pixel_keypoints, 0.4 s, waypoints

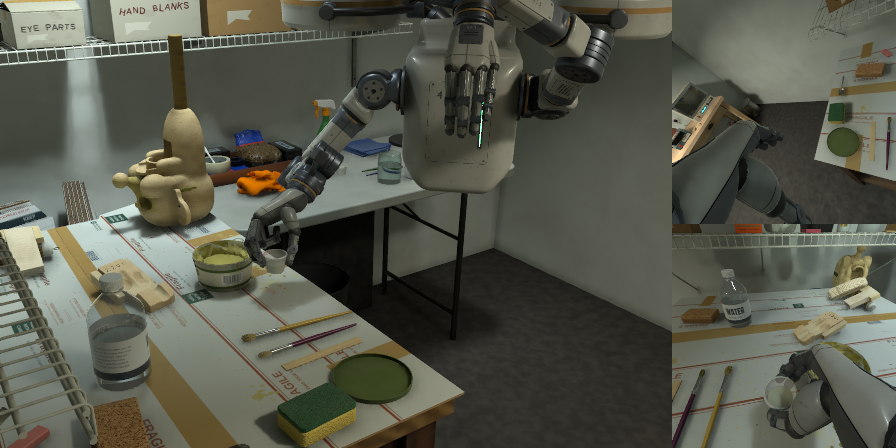R -113 64 1253, 6 97 -23, -99 3 -11, 32, tips 15 22 125, 24 69 125, 6 69 126, -10 41 60, -21 41 54. L 180 -159 1020, -1 93 38, 20 -37 91, 96, tips 15 12 123, 21 -106 124, 4 -106 125, -13 -107 122, -28 -104 102. Camera 615, 0 -93 -38

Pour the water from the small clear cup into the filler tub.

R413400502423492506403493507t500507499i500497499m500498499r500500500l501500500 L624218500
